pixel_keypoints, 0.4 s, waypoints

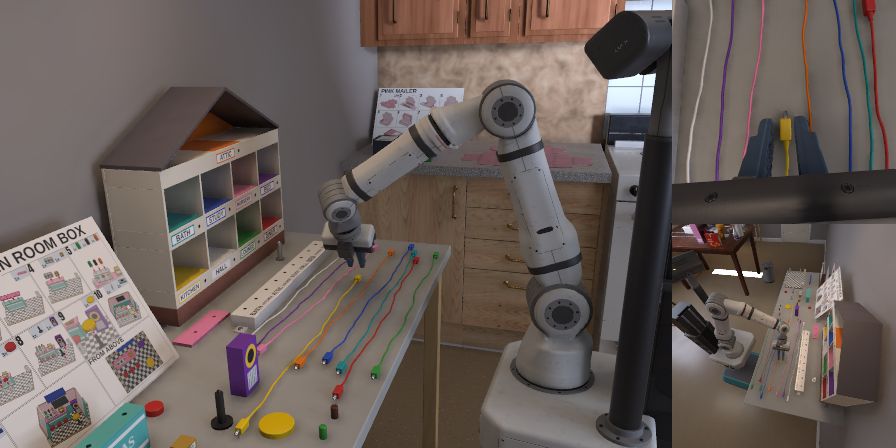R 48 87 1378, 20 60 77, 95 6 -30, 18. Base. Camera 562, -3 -95 -31

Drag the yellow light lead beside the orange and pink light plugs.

R509530509511573508527575507 B500500500
